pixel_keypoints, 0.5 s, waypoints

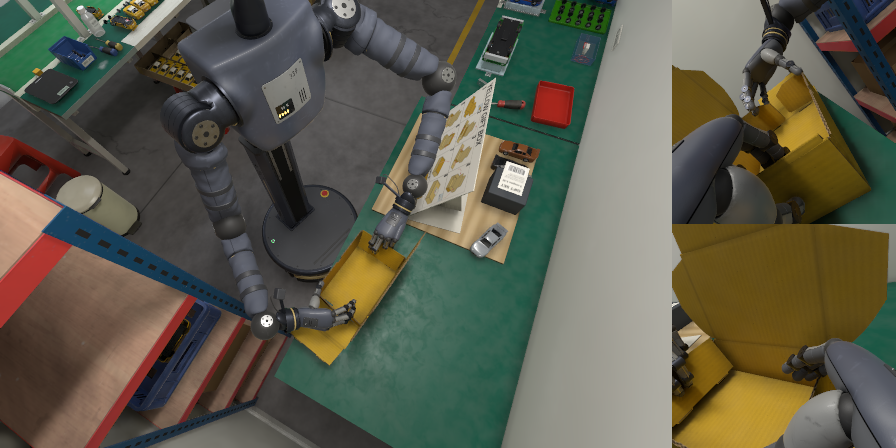R 3 213 932, 48 -38 79, 86 35 -36, 93, tips 30 -10 123, 21 98 125, 5 98 125, -7 104 121, -25 80 111. L 133 68 1020, -17 68 71, 55 -53 64, 21, tips 15 -29 124, 24 -64 125, 6 -65 124, -10 -44 57, -22 -41 52. Base. Camera 1815, -6 -41 -91

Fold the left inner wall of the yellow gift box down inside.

R479646508486596505516620511t497500501i500500500m499500500r494499501l501500500 L549499514543529518535543513t500502499i500497500m500496500r500501501l500500501 B500500500
